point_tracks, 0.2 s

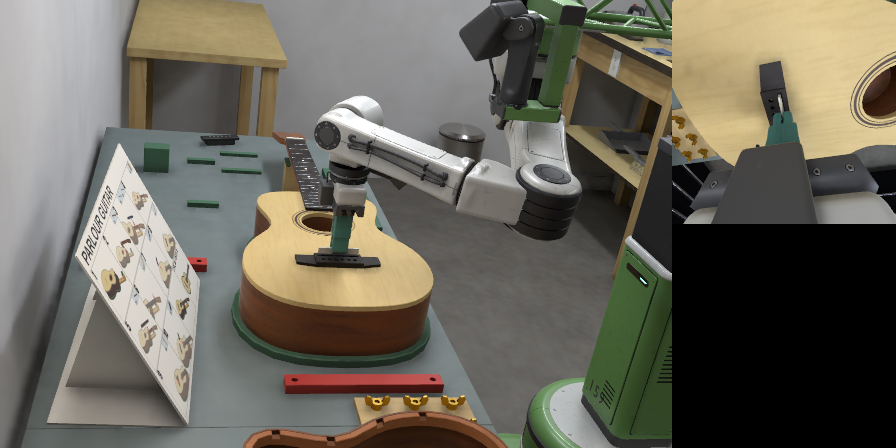R 6 34 1429, -12 90 41, -16 -43 89, 2. Base. Camera 1624, 12 -90 -41
0: (346.9, 179.1, 1.379)
1: (339.5, 245.5, 1.419)
2: (337.4, 240.0, 1.438)
base: (0.000, 0.000, 0.000)

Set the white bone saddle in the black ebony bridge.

0: (346.4, 182.6, 1.382)
1: (338.9, 248.6, 1.422)
2: (337.0, 243.4, 1.440)
